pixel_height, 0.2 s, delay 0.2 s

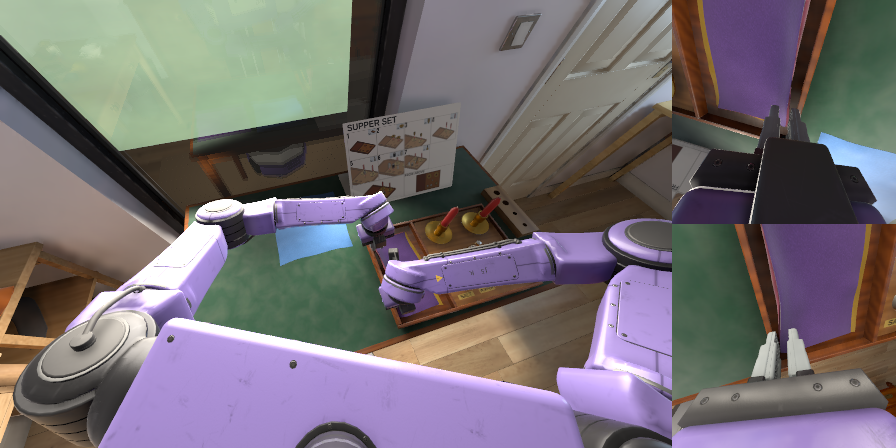R 174 639 150, 19 98 5, 95 -19 26, 15. L 129 640 324, 19 98 5, -95 20 -25, 15. Base. Head 10 58. Camera 688, 0 85 53, 100 0 0

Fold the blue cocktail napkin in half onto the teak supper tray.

R392301053496500516500 L370244052496500515500 B500500500 E500500
